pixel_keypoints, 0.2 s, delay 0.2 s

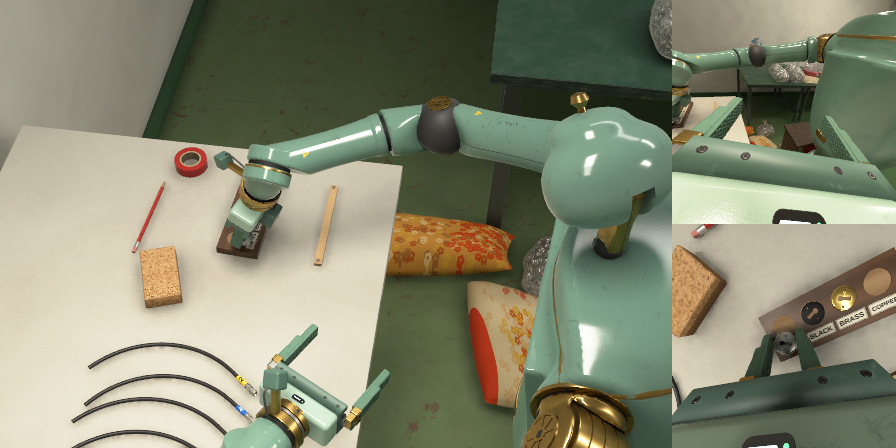R -165 16 1985, -28 52 81, 44 -68 59, 31. L 13 181 1520, 59 -57 57, 80 47 -36, 110. Camera 1564, -1 -65 -76

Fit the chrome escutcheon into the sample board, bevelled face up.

R420457501399525502411498500 L455785500
